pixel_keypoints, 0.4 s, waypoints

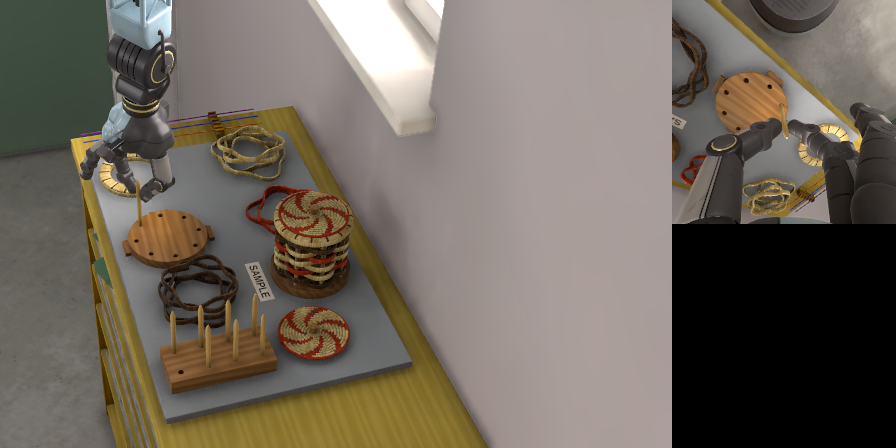R -341 -65 1879, -14 71 69, -82 -47 32, 5, tips 0 -15 175, 30 95 176, 0 14 178, -30 95 176. Base. Camera 1315, 7 -76 -65

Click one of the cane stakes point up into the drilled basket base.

R305342488313431487296415489t500493500i500518490m500507499r500518490 B500500500
